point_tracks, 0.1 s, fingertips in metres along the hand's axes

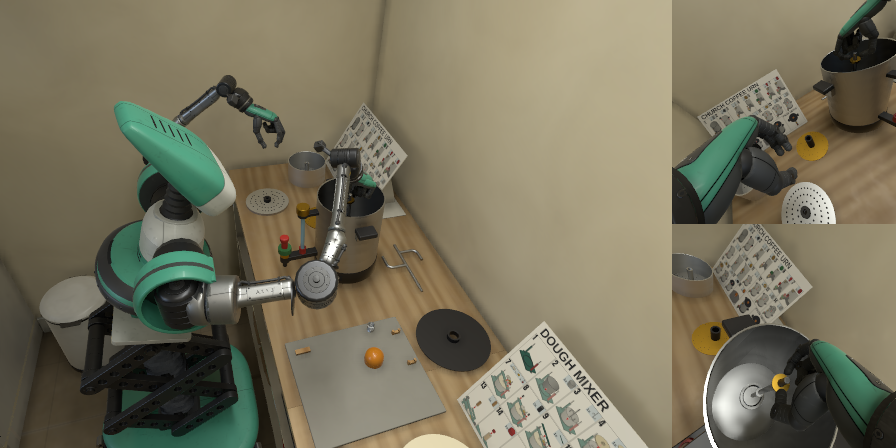R 43 -68 1310, -19 75 64, 65 -39 65, 13, tips 17 27 107, 18 64 107, 6 45 64, -10 42 57, -21 42 52. L -216 -265 1472, 9 88 46, -98 15 -9, 25, tips 15 -27 124, 23 -66 126, 6 -67 125, -10 -40 66, -21 -39 60. Base. Camera 1034, 6 -77 -64
0: (359.0, 166.0, 1.233)
1: (346.3, 201.9, 1.299)
2: (353.2, 197.9, 1.321)
3 thumb: (0.017, 0.027, 0.107)
4 index: (0.018, 0.064, 0.107)
5 middle: (0.006, 0.045, 0.064)
6 ring: (-0.010, 0.042, 0.057)
7 little: (-0.021, 0.042, 0.052)
10: (263.3, 106.0, 1.417)
11: (262.6, 143.5, 1.470)
12: (276.2, 141.7, 1.474)
13 thumb: (0.015, -0.027, 0.124)
14 index: (0.023, -0.066, 0.126)
15 middle: (0.006, -0.067, 0.125)
16 ring: (-0.010, -0.040, 0.066)
17 little: (-0.021, -0.039, 0.060)
base: (0.000, 0.000, 0.000)

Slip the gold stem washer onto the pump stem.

0: (359.1, 165.8, 1.233)
1: (345.8, 202.0, 1.297)
2: (353.8, 197.4, 1.322)
3 thumb: (0.017, 0.023, 0.106)
4 index: (0.018, 0.068, 0.107)
5 middle: (0.006, 0.045, 0.065)
6 ring: (-0.010, 0.042, 0.058)
7 little: (-0.021, 0.041, 0.052)
14 index: (0.023, -0.067, 0.125)
17 little: (-0.021, -0.039, 0.059)
